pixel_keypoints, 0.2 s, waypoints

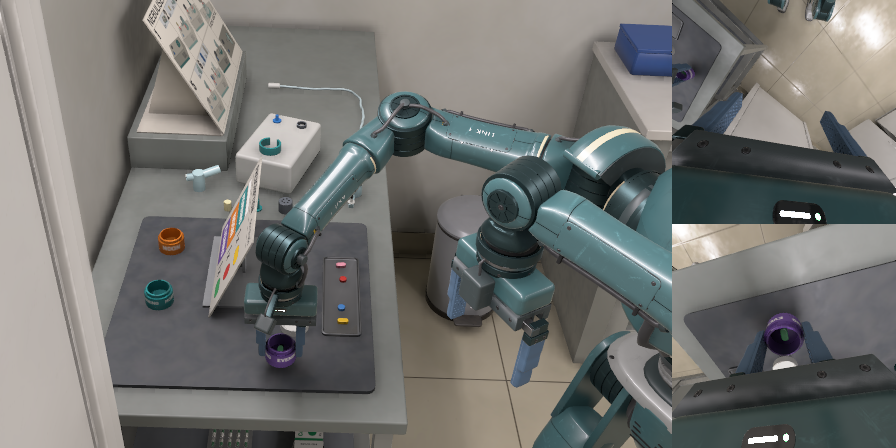R -90 201 1290, -5 79 61, -100 -4 -3, 49. L 175 134 914, -4 79 61, 49 55 -68, 110. Base. Camera 1880, 4 -79 -61

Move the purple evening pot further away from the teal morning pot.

R468609501484687504448692498 L667553500 B500500500
